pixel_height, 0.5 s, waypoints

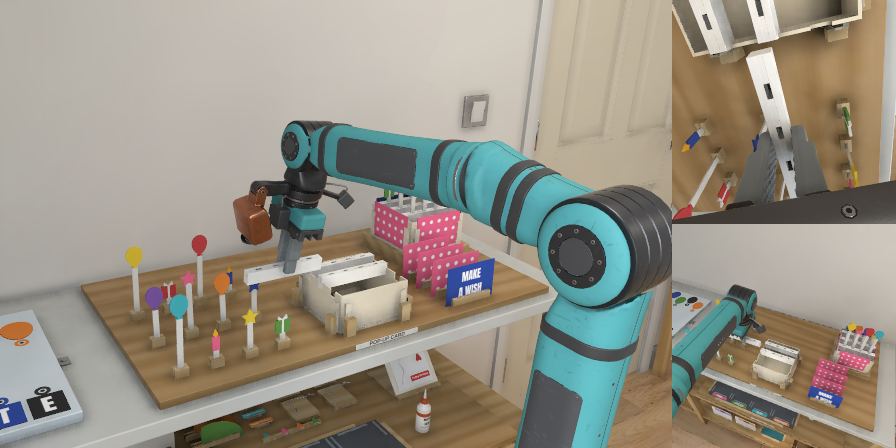R -70 512 1165, -18 98 5, 54 14 -83, 15. Base. Camera 654, 1 35 94, 100 -4 0

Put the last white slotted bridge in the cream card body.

R362263128488502491497 B500500500
